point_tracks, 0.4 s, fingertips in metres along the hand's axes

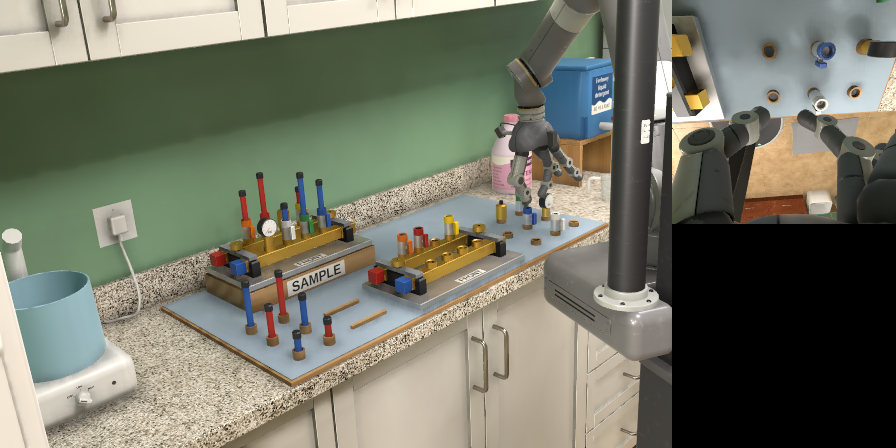R 464 -74 1664, 13 93 33, 81 -30 51, 31, tips 0 -29 176, 30 124 157, 0 26 178, -30 123 159. Camera 1502, -9 -95 -31
0: (531.4, 141.4, 1.624)
1: (526.1, 194.3, 1.650)
2: (540.7, 188.3, 1.677)
3 thumb: (0.000, -0.029, 0.176)
4 index: (0.030, 0.124, 0.157)
5 middle: (0.000, 0.026, 0.178)
6 ring: (-0.030, 0.123, 0.159)

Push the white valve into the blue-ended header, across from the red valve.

0: (552.4, 149.3, 1.658)
1: (545.9, 200.6, 1.689)
2: (562.6, 195.2, 1.708)
6 ring: (-0.030, 0.126, 0.156)
